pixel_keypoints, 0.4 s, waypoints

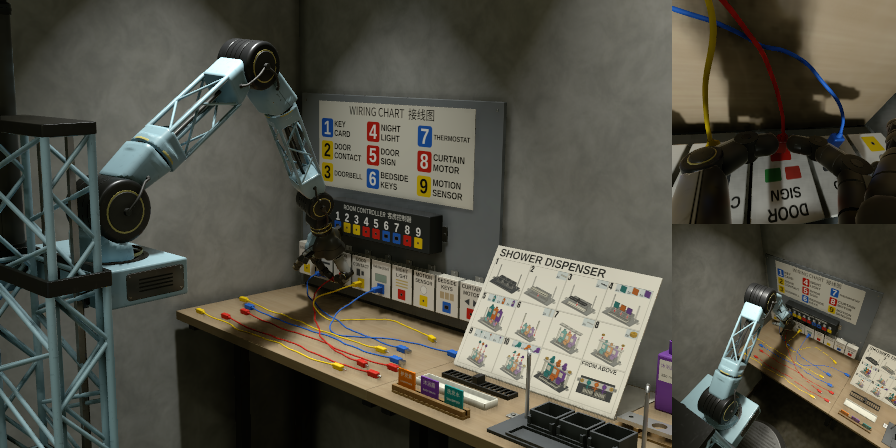R -6 160 2544, 19 80 57, -70 -30 65, 8, tips 0 -19 157, 30 126 155, 0 13 160, -30 126 156. Base. Camera 700, 0 -98 -18

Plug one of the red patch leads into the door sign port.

R490533502500583503496580501t500508496i500500500m500489495r500500500 B500500500
